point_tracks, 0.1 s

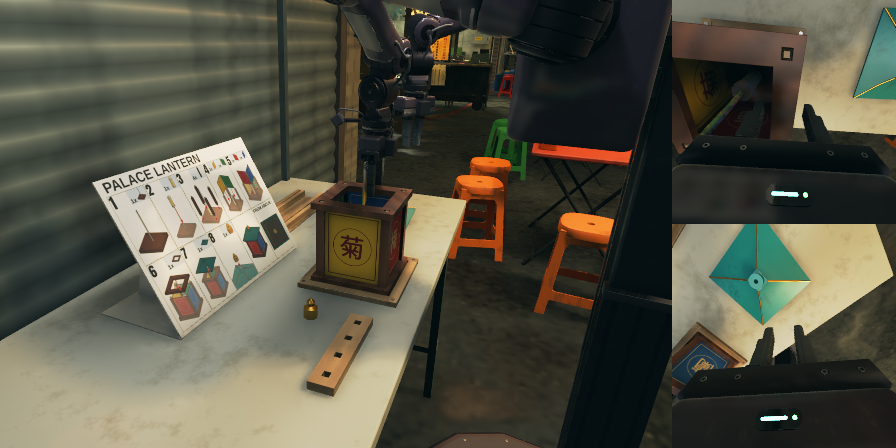R 206 -225 1277, -2 93 37, 83 -19 52, 26. L 84 -82 1039, -2 93 37, 36 -34 87, 50. Base. Camera 1295, 2 -93 -37
0: (414.1, 95.6, 1.233)
1: (404.1, 141.6, 1.265)
2: (416.6, 140.0, 1.289)
10: (375.4, 132.4, 0.994)
11: (377.2, 182.1, 1.069)
12: (368.0, 190.7, 1.009)
base: (0.000, 0.000, 0.000)

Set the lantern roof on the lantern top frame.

0: (411.4, 99.0, 1.237)
1: (401.6, 144.8, 1.269)
2: (414.0, 143.1, 1.294)
10: (375.5, 126.3, 0.990)
11: (377.2, 176.7, 1.065)
12: (368.0, 185.0, 1.004)
